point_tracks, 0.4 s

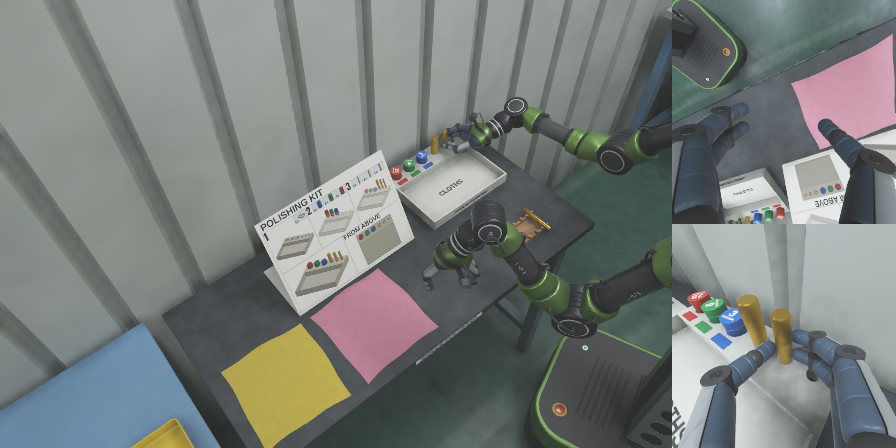R 360 -271 1955, -85 10 52, 25 -79 56, 16, tips 0 -17 145, 12 16 147, -12 16 147. L 277 144 1465, 8 62 78, -99 15 -2, 76, tips 0 47 146, 12 -46 147, -12 -46 147. Base. Camera 2321, -8 -61 -78
0: (481.1, 133.5, 1.893)
1: (444.4, 144.0, 1.945)
2: (446.0, 136.2, 1.965)
3: (0.000, -0.017, 0.145)
4: (0.012, 0.016, 0.147)
5: (-0.012, 0.016, 0.147)
10: (452.0, 253.7, 1.371)
11: (429.2, 285.0, 1.464)
12: (467.7, 279.0, 1.465)
13: (0.000, 0.047, 0.146)
14: (0.012, -0.046, 0.147)
15: (-0.012, -0.046, 0.147)
base: (0.000, 0.000, 0.000)

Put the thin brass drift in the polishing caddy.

0: (481.0, 133.5, 1.893)
1: (444.1, 145.2, 1.942)
2: (446.2, 135.1, 1.968)
3: (0.000, -0.022, 0.145)
4: (0.012, 0.021, 0.147)
5: (-0.012, 0.022, 0.147)
10: (451.9, 253.7, 1.371)
11: (429.0, 284.9, 1.464)
12: (467.7, 278.9, 1.465)
